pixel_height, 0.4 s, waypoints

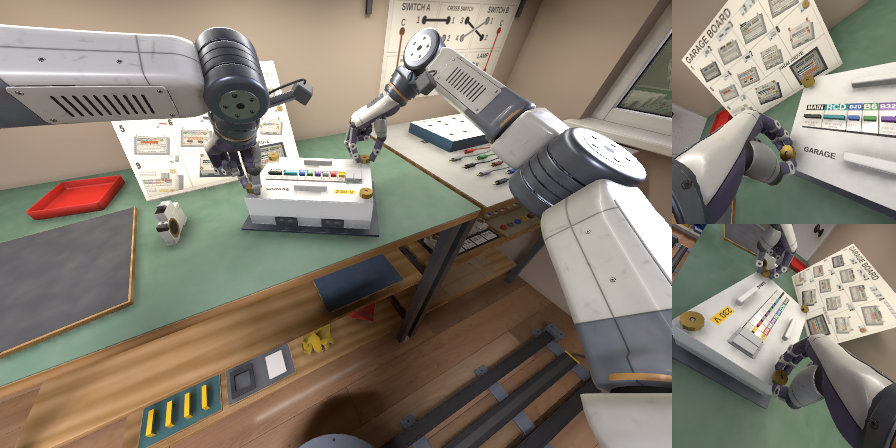R 71 240 529, 0 100 0, -100 0 5, 19, tips 14 29 124, 24 62 125, 6 63 126, -10 40 65, -21 39 59. L -170 240 395, 0 100 0, 61 0 -79, 19, tips 16 -29 124, 23 -63 125, 6 -64 125, -10 -40 65, -21 -39 58. Base. Head -2 41. Camera 337, 0 66 75, 100 0 0

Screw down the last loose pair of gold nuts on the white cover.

R364155097500592501484t502513496i499494498m499494497r500500496l501501496 L251184097500592500485t500489497i499504499m500504499r500500496l501499496 B500500500
